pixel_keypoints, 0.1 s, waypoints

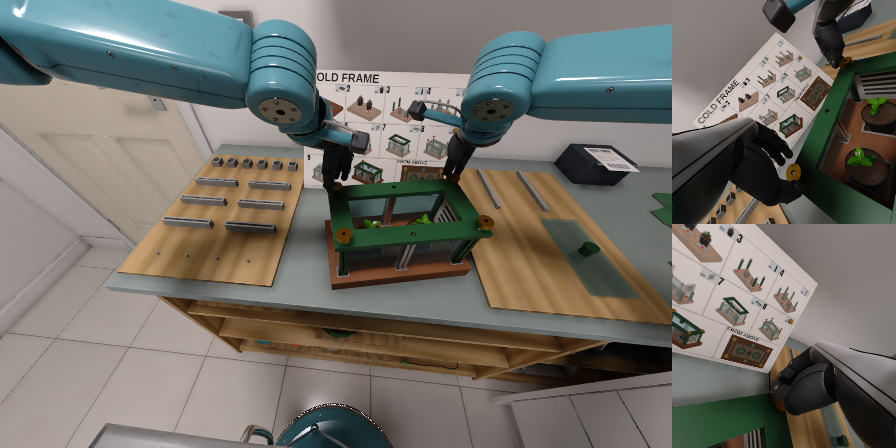R 236 -101 459, 0 65 76, 60 -61 52, 0, tips 26 51 118, 22 56 125, 7 58 124. L 0 -83 429, 0 66 75, -36 70 -62, 33, tips 15 -23 125, 24 -71 126, 6 -71 125. Base. Head 6 49. Camera 1255, 0 -66 -75

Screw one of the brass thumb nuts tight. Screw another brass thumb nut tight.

R642335499612429493616420501t493511495i498487495m499489496 L499339496495445503504424494t500500500i499500500m500500500 B500500500 E500499
